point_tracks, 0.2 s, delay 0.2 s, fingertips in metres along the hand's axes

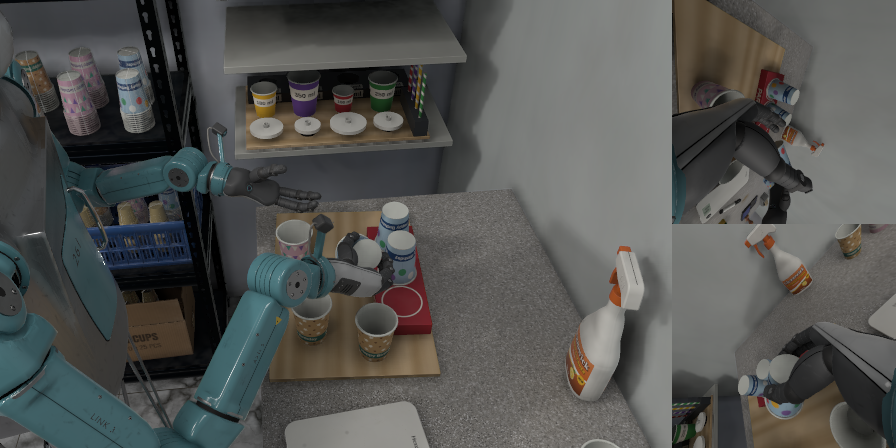R 55 43 997, 22 -45 86, 78 62 12, 46, tips 15 16 125, 21 75 125, 4 79 125. L -70 -72 1094, 79 -3 -61, -54 -48 -69, 88, tips 15 5 124, 21 -98 125, 4 -98 125. Base. Camera 1812, 1 -74 -67
0: (354.2, 288.1, 0.893)
1: (352.7, 236.8, 0.993)
2: (383.1, 260.9, 1.001)
3 thumb: (0.015, 0.016, 0.125)
4 index: (0.021, 0.075, 0.125)
5 middle: (0.004, 0.079, 0.125)
10: (250.6, 187.9, 1.167)
11: (278.9, 167.7, 1.057)
12: (313.6, 198.9, 1.132)
13 thumb: (0.015, 0.005, 0.124)
14 index: (0.021, -0.098, 0.125)
15 middle: (0.004, -0.098, 0.125)
base: (0.000, 0.000, 0.000)

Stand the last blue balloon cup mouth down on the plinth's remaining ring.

0: (377.4, 273.8, 0.899)
1: (372.8, 243.4, 1.016)
2: (405.3, 263.5, 1.010)
3 thumb: (0.015, 0.017, 0.125)
5 middle: (0.004, 0.078, 0.125)
10: (250.5, 187.9, 1.167)
11: (278.9, 167.7, 1.057)
12: (313.5, 198.9, 1.131)
